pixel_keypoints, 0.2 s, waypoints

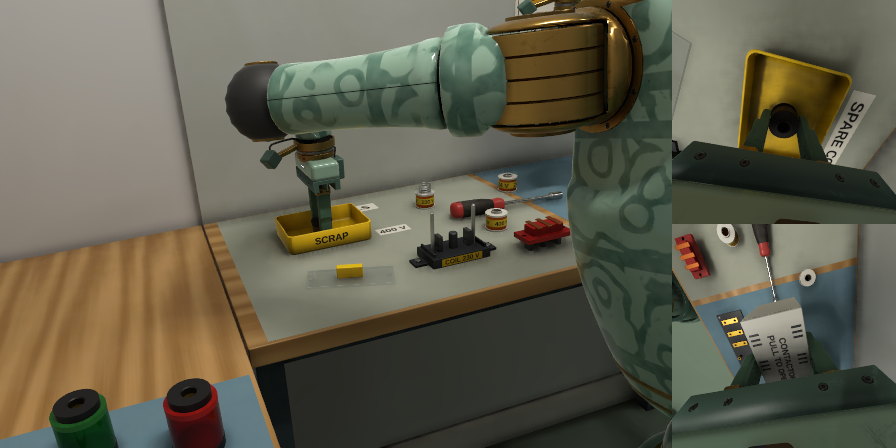R 424 -261 1097, 7 93 36, -32 -32 89, 54. L -26 -4 1065, 8 93 37, -32 -33 89, 36. Base. Camera 1220, -8 -92 -37

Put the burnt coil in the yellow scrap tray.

R734183500741289504718283496 L479399501480490499489503503 B500500500
